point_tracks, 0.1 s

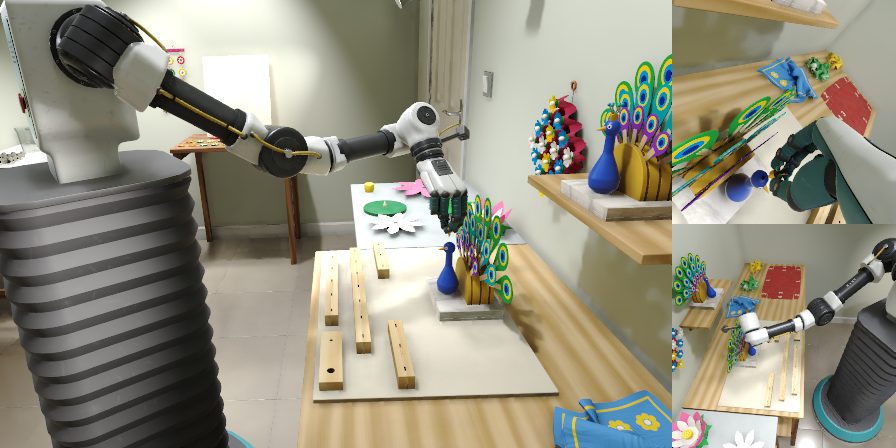R 232 2 1000, 4 93 35, 37 32 -87, 6, tips 15 35 125, 24 57 126, 6 55 125, -10 40 65, -21 40 59. Base. Camera 1332, -4 -94 -35
0: (450.4, 167.4, 0.958)
1: (443.9, 222.1, 1.012)
2: (451.3, 226.2, 0.989)
3: (0.015, 0.035, 0.125)
4: (0.024, 0.057, 0.126)
5: (0.006, 0.055, 0.125)
6: (-0.010, 0.040, 0.065)
7: (-0.021, 0.040, 0.059)
base: (0.000, 0.000, 0.000)

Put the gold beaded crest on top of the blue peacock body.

0: (451.0, 168.1, 0.959)
1: (444.8, 223.0, 1.011)
2: (451.3, 226.5, 0.991)
3: (0.015, 0.037, 0.124)
4: (0.024, 0.055, 0.125)
5: (0.006, 0.054, 0.124)
